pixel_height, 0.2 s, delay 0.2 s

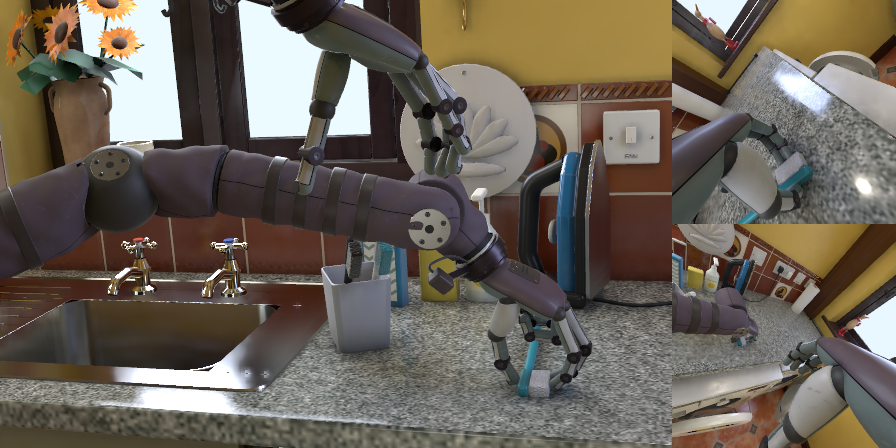R 22 140 814, 0 100 0, 88 0 47, 114, tips 15 -24 137, 21 109 141, 4 109 141, -13 110 136, -28 111 118. L 210 452 1077, 5 99 17, -96 0 29, 35, tips 16 -19 139, 23 -69 140, 6 -69 139, -9 -33 69, -22 -32 61. Camera 470, -2 22 97, 100 7 0

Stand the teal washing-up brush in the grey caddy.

R371170330500500500500 L532376017500500500482t503461487i498518495m500517494r500500496l500499497
